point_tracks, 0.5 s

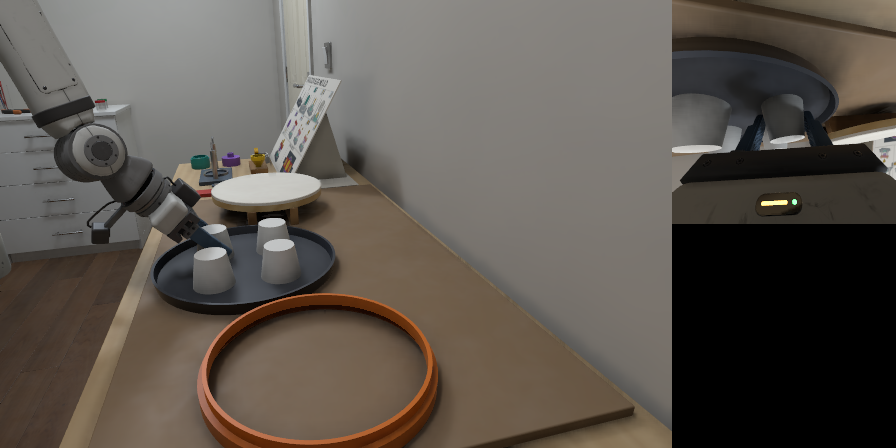R -194 30 700, 56 55 62, -50 -38 78, 55. Camera 316, -3 -93 -36
0: (155.0, 198.9, 0.625)
1: (222.4, 251.5, 0.671)
2: (209.4, 232.6, 0.729)

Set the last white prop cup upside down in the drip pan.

0: (155.2, 199.0, 0.626)
1: (223.8, 253.8, 0.665)
2: (208.3, 231.0, 0.735)
